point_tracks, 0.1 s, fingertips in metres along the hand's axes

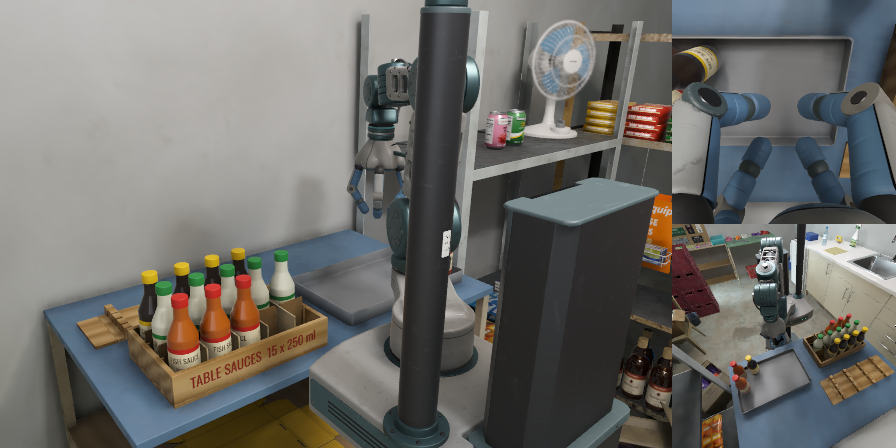R 96 -39 1271, -2 95 32, -100 -4 8, 39, tips 0 -29 157, 30 0 157, 0 29 157, -30 0 157. Base. Camera 613, 1 -95 -32
0: (379.0, 154.8, 1.233)
1: (389.8, 206.8, 1.268)
2: (363.9, 205.7, 1.273)
3 thumb: (0.000, -0.029, 0.157)
4 index: (0.030, 0.000, 0.157)
5 middle: (0.000, 0.029, 0.157)
6 ring: (-0.030, 0.000, 0.157)
base: (0.000, 0.000, 0.000)

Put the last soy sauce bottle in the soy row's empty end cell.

0: (397.8, 152.2, 1.263)
1: (407.9, 203.0, 1.299)
2: (382.5, 202.0, 1.304)
4 index: (0.029, 0.000, 0.157)
6 ring: (-0.029, 0.000, 0.157)
